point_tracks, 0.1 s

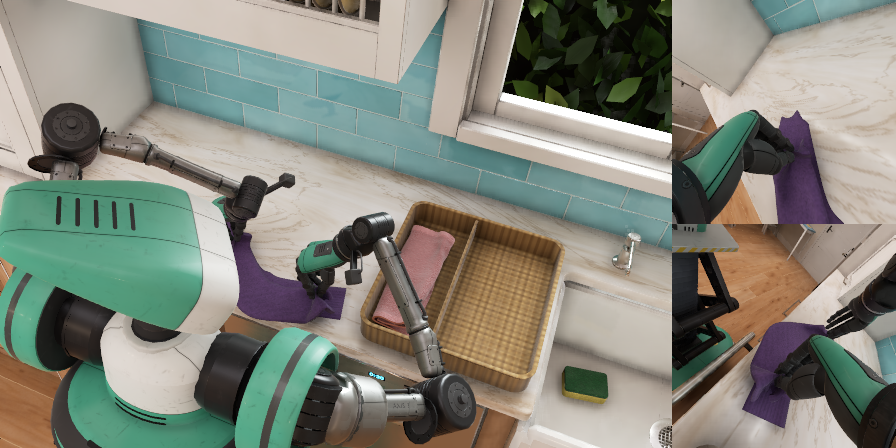R -42 137 1347, -2 70 72, -98 -15 11, 0, tips 15 39 124, 21 51 126, 4 48 126, -12 47 121, -27 49 110. L -221 22 1451, -3 71 71, 64 56 -53, 0, tips 16 -40 125, 22 -53 126, 4 -47 126, -13 -47 122, -28 -49 110. Base. Camera 2030, 2 -69 -72
0: (314.3, 251.4, 1.261)
1: (319.1, 291.6, 1.346)
2: (309.5, 290.1, 1.348)
3: (0.015, 0.039, 0.124)
4: (0.021, 0.051, 0.126)
5: (0.004, 0.048, 0.126)
6: (-0.012, 0.047, 0.121)
7: (-0.027, 0.049, 0.110)
10: (228.6, 192.4, 1.366)
11: (235.9, 235.7, 1.446)
12: (230.8, 230.5, 1.456)
13: (0.016, -0.040, 0.125)
14: (0.022, -0.053, 0.126)
15: (0.004, -0.047, 0.126)
16: (-0.013, -0.047, 0.122)
17: (-0.028, -0.049, 0.110)
base: (0.000, 0.000, 0.000)

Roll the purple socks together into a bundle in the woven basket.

0: (320.7, 252.0, 1.283)
1: (325.2, 291.4, 1.368)
2: (315.7, 289.9, 1.371)
3: (0.020, 0.076, 0.103)
4: (0.019, 0.031, 0.115)
5: (0.005, 0.040, 0.120)
6: (-0.013, 0.051, 0.122)
7: (-0.029, 0.052, 0.110)
10: (235.2, 193.9, 1.389)
11: (242.3, 236.3, 1.469)
12: (237.2, 231.2, 1.479)
13: (0.021, -0.077, 0.103)
14: (0.018, -0.030, 0.115)
15: (0.005, -0.040, 0.120)
16: (-0.013, -0.051, 0.122)
17: (-0.029, -0.053, 0.110)
